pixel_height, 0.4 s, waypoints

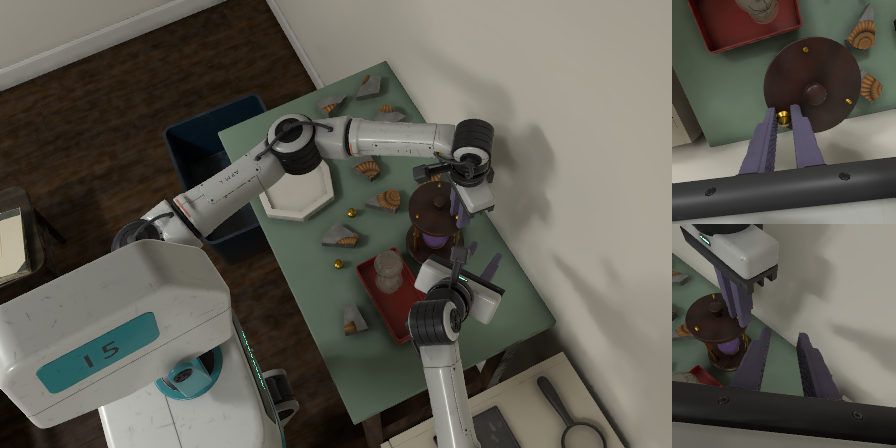R 171 1100 472, 41 63 66, 85 0 -52, 34. L 147 1184 594, 0 100 0, -34 0 94, 18. Base. Camera 1370, -7 89 44, 100 8 0

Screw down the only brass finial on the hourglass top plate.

R483254270 L459214185500512500515 B500500500
